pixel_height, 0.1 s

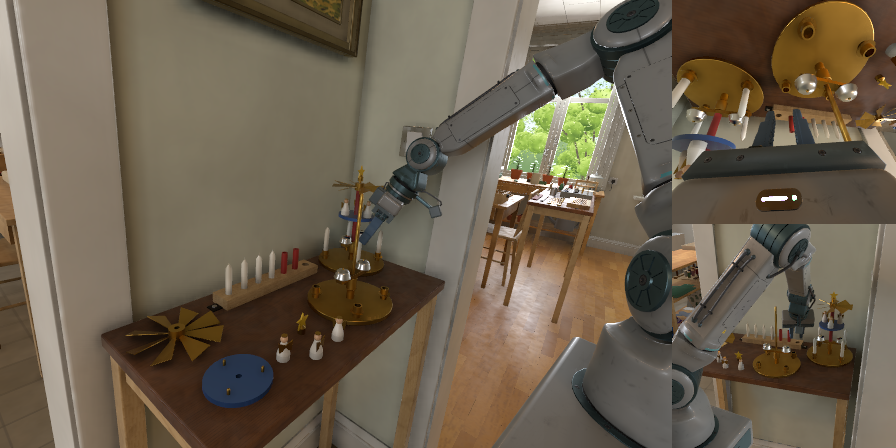R 93 234 741, -45 88 15, -30 0 -95, 25. Base. Camera 369, 3 27 96, 100 -9 0

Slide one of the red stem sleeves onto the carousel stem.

R341237118502500505500 B500500500
